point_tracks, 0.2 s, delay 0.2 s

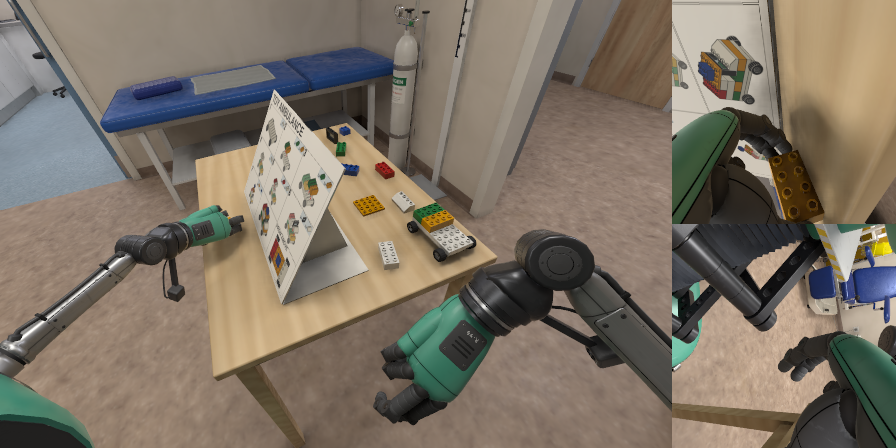R 92 194 374, -31 47 82, -60 58 -56, 76, tips 15 1 124, 24 92 125, 6 92 125, -10 40 66, -21 39 60. L -290 8 714, -25 -11 96, -94 28 -21, 62, tips 15 -7 125, 24 -84 125, 6 -83 126, -10 -40 66, -22 -39 59. Base. Head 20 32. Camera 490, -7 -73 -68
0: (468.9, 365.2, 0.276)
1: (420.7, 341.4, 0.401)
2: (386.7, 404.9, 0.348)
3: (0.015, 0.001, 0.124)
4: (0.024, 0.092, 0.125)
5: (0.006, 0.092, 0.125)
6: (-0.010, 0.040, 0.066)
7: (-0.021, 0.039, 0.060)
10: (211.0, 233.4, 0.599)
11: (202.1, 231.1, 0.705)
12: (235.6, 221.8, 0.723)
13: (0.015, -0.007, 0.125)
14: (0.024, -0.084, 0.125)
15: (0.006, -0.083, 0.126)
16: (-0.010, -0.040, 0.066)
17: (-0.022, -0.039, 0.059)
base: (0.000, 0.000, 0.000)
head: (0.349, 0.550)

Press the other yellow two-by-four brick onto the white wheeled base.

0: (468.7, 364.9, 0.276)
1: (420.6, 341.1, 0.401)
2: (386.5, 404.7, 0.348)
7: (-0.021, 0.040, 0.059)
10: (209.2, 229.8, 0.592)
11: (204.4, 226.9, 0.701)
12: (230.5, 219.8, 0.714)
13: (0.017, -0.038, 0.120)
14: (0.023, -0.068, 0.124)
15: (0.006, -0.068, 0.122)
16: (-0.010, -0.040, 0.061)
17: (-0.021, -0.039, 0.056)
head: (0.347, 0.552)
